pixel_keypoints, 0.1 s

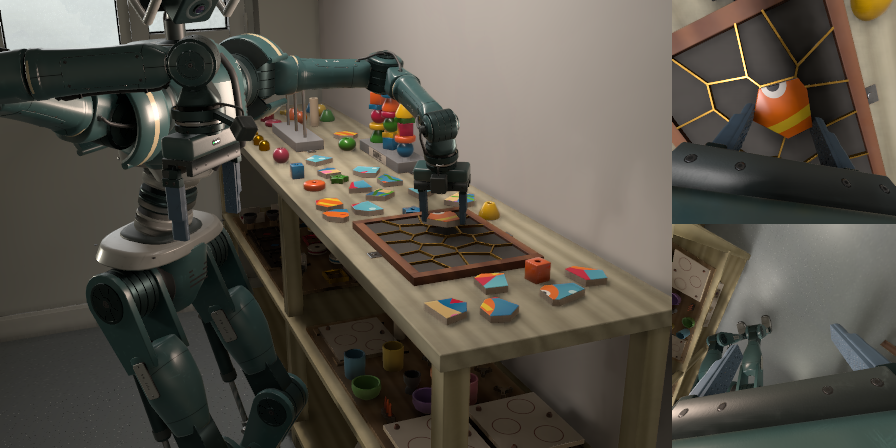R -173 -9 1056, 3 94 33, -44 31 -84, 110. L 230 -17 1664, 10 86 49, 95 6 -31, 70. Base. Camera 597, -3 -94 -33

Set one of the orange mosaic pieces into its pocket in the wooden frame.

R364359500 L603419502625497503586493501 B500500500
